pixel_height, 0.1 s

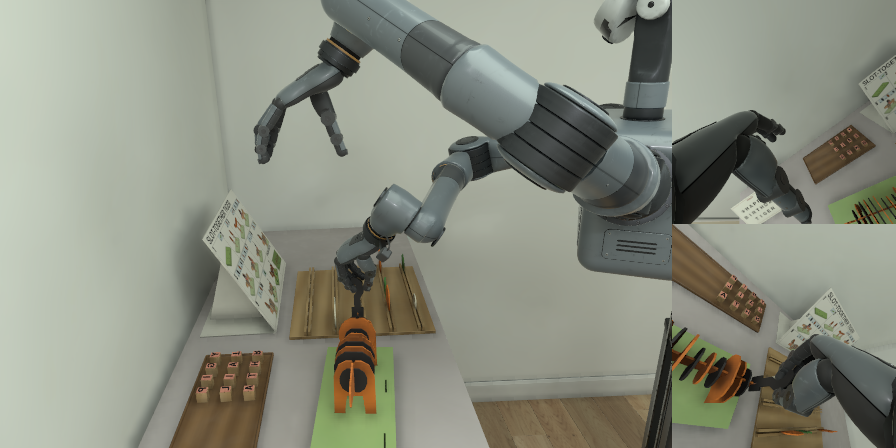R 29 503 1003, 17 95 26, -92 6 39, 7, tips 16 34 123, 25 60 125, 6 54 124, -13 52 121. L -59 169 812, 0 100 0, 100 0 1, 96, tips 17 13 122, 29 -106 123, 6 -107 125, -18 -107 121. Base. Camera 701, -2 34 94, 100 4 0

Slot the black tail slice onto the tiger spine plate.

R360288189500500500497t500502499i500497499m500500500r500500500 L302149532 B500500500
